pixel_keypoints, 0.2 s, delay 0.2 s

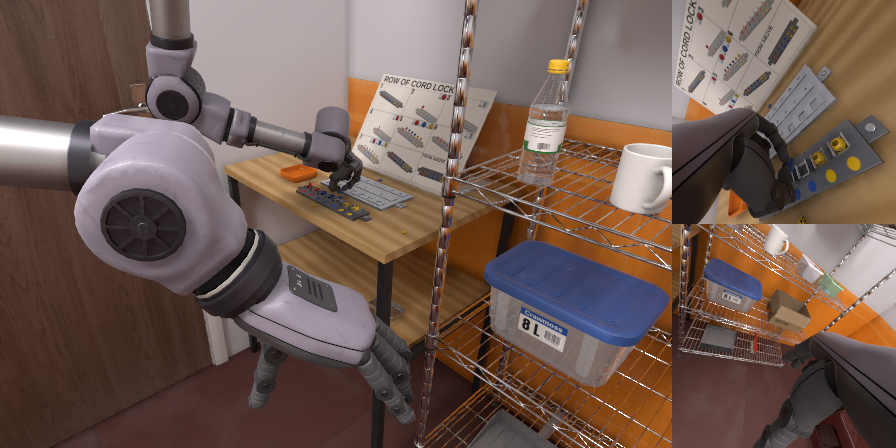R -9 144 385, 1 89 45, 98 -9 15, 96, tips 15 -12 123, 26 105 124, 5 106 125, -16 106 122, -40 102 103. L 9 -87 1110, -31 73 61, -64 32 -70, 0, tips 15 -34 108, 22 -54 110, 5 -44 67, -12 -41 59, -27 -39 53. Base. Camera 1273, -1 -89 -45

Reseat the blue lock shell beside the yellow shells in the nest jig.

R486572499424755500552727500t500500500i500500500r500500500 L527406486501449502504447496t501495498i500503498m500500500r500500501l500500500 B500500500
